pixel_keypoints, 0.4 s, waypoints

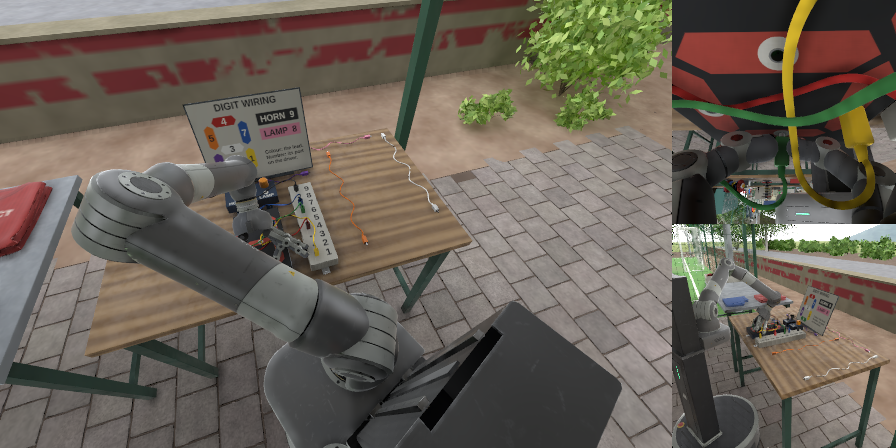R -216 125 795, 20 95 24, 96 -23 12, 7, tips 0 -18 157, 30 131 151, 0 13 158, -30 126 155. Base. Head -41 53. Camera 1560, 0 -60 -80

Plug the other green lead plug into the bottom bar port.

R419505513426563504432560503t500509496i500493506m500484491 B500500500
